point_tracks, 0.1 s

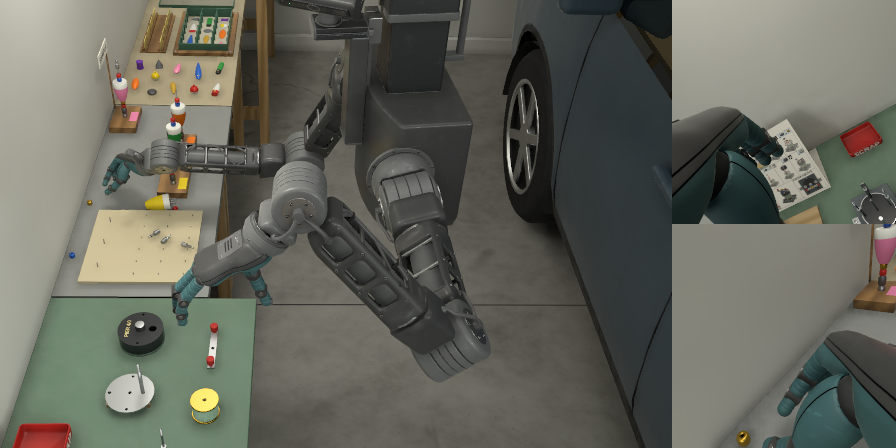R -607 -101 2140, -65 71 27, -38 -61 69, 11, tips 15 28 124, 15 66 125, 6 44 74, -10 40 66. L -159 112 1148, -4 76 65, 99 -7 14, 96, tips 15 12 123, 21 -106 124, 4 -106 125, -13 -107 122. Base. Camera 1389, 4 -76 -65
0: (132.9, 152.1, 2.108)
1: (107.6, 188.5, 2.129)
2: (105.5, 181.8, 2.151)
3: (0.015, 0.028, 0.124)
4: (0.015, 0.066, 0.125)
5: (0.006, 0.044, 0.074)
6: (-0.010, 0.040, 0.066)
10: (218.9, 238.3, 1.070)
11: (264.5, 297.8, 1.156)
12: (182.6, 304.6, 1.140)
13: (0.015, 0.012, 0.123)
14: (0.021, -0.106, 0.124)
15: (0.004, -0.106, 0.125)
16: (-0.013, -0.107, 0.122)
base: (0.000, 0.000, 0.000)

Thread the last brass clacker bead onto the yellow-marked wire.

0: (131.3, 154.5, 2.113)
1: (106.6, 191.1, 2.136)
2: (104.5, 184.3, 2.157)
4: (0.015, 0.065, 0.125)
5: (0.006, 0.043, 0.074)
6: (-0.010, 0.041, 0.065)
10: (219.2, 238.5, 1.071)
11: (264.7, 297.9, 1.157)
12: (182.9, 304.7, 1.141)
